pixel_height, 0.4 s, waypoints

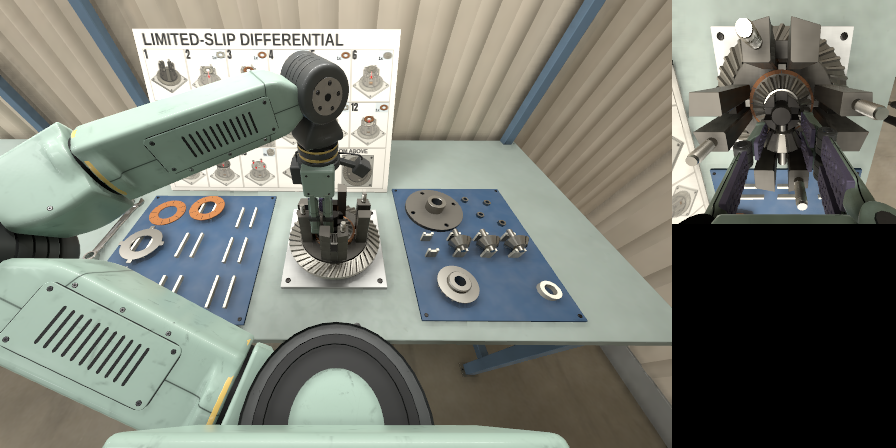R -28 353 316, 0 100 0, -1 0 -100, 41. Base. Head 0 50. Camera 460, 0 77 64, 100 0 0

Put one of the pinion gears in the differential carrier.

R322216104500500500510 B500500500 E499500
